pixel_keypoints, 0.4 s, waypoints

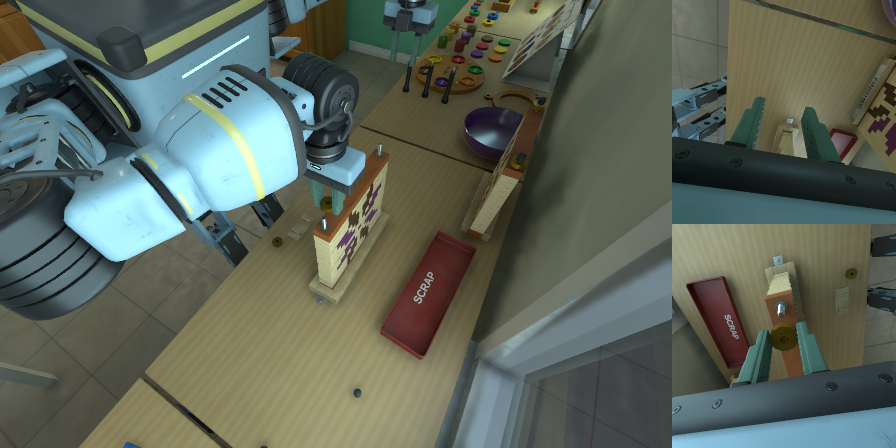R -14 -38 533, 2 57 82, -86 -41 31, 29. L 171 -423 778, 2 59 81, 86 41 -31, 42. Base. Camera 733, -2 -58 -81

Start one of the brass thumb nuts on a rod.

R480403488490484499479476482 L574169499577256500555247500 B500500500
